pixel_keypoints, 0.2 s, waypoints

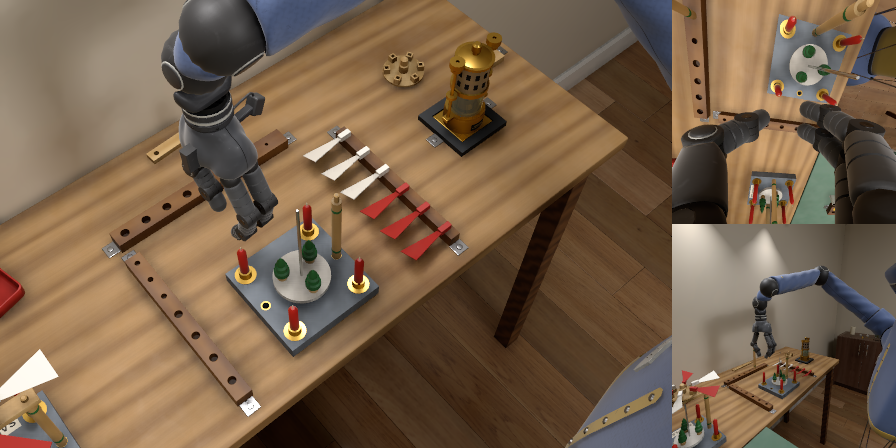R -142 -19 1106, 5 62 78, 74 51 -45, 35, tips 0 -29 177, 15 28 178, -15 28 178. Base. Camera 1972, 0 -55 -84

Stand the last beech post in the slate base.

R353289519354371518386397520t500500500i500500500m500500500 B500500500
